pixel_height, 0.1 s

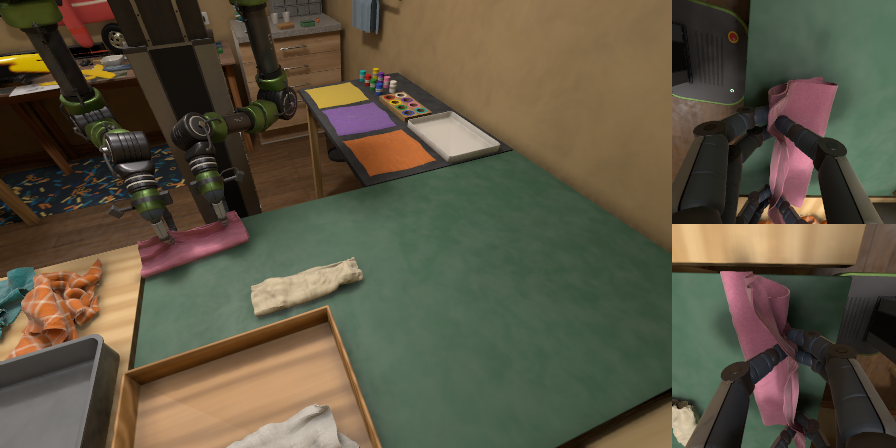R -446 557 527, 3 99 -10, -44 10 89, 0, tips 0 1 144, 12 12 149, -12 17 144. L -321 555 590, 3 99 -10, 44 -10 -89, 0, tips 0 -1 144, 12 -18 144, -12 -13 148. Base. Camera 600, -3 70 72, 100 4 0

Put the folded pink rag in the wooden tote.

R169239046t500514492i500480492m500497499 L223220048t500485491i500501500m500519492 B500500500
